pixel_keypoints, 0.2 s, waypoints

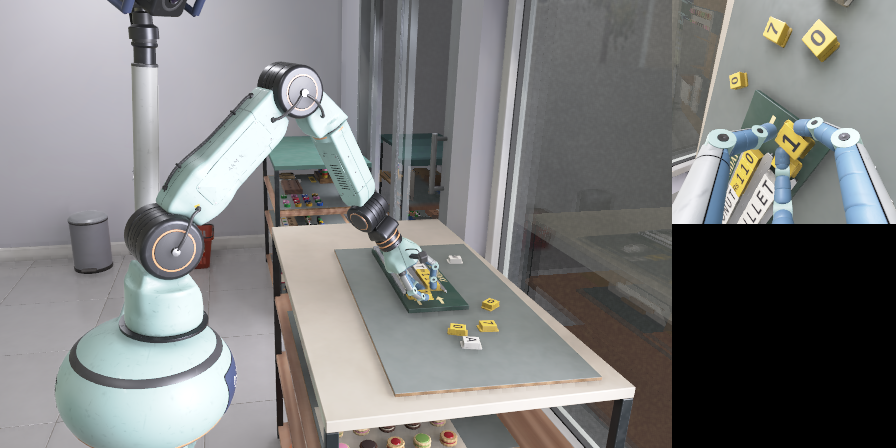R 218 159 1432, 58 75 33, -81 57 14, 26, tips 0 -18 145, 20 9 146, -21 10 146. Base. Camera 658, 1 -95 -31

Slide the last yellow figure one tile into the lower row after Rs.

R560543498592591500582601498t500500500i495500499m505499498 B500500500
